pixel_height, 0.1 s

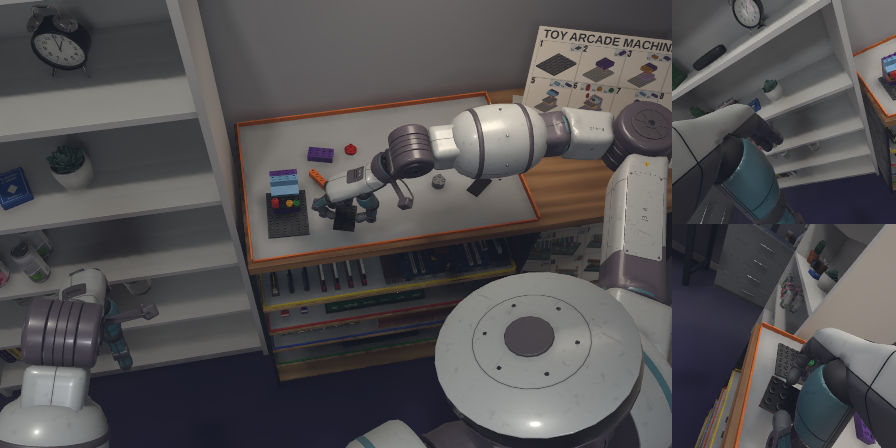R 19 1111 751, -4 100 0, -99 -4 11, 24, tips 24 27 134, 25 88 135, 9 55 79. L -370 908 406, 0 100 0, 48 0 -88, 119, tips 21 14 152, 30 -130 154, 6 -130 154. Camera 1183, 0 83 55, 100 0 0

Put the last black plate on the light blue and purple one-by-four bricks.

R341219081501521500485t500506499i501493498m500500500 L110322274500500500500
